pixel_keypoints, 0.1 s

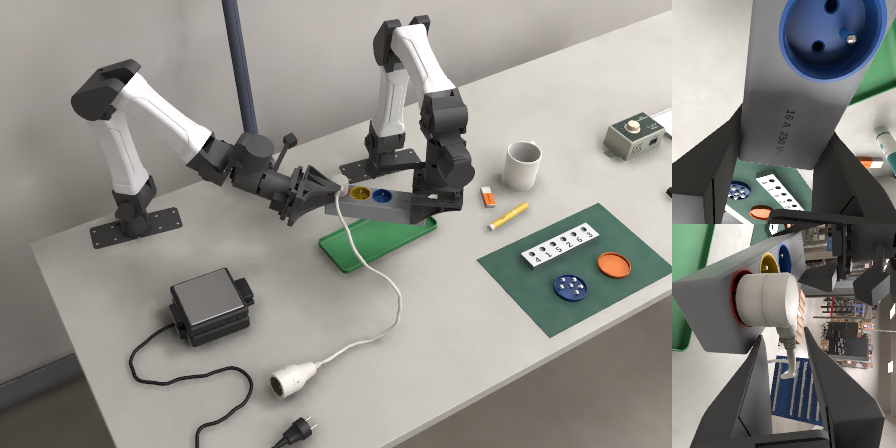R -7 -64 1591, 93 34 13, 34 -65 -68, 33. L 162 -29 1629, 2 72 70, 13 -69 71, 58. Camera 1288, 2 -69 -72

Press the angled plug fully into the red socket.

R431420499483466501493429492 L579411500578461498575494502
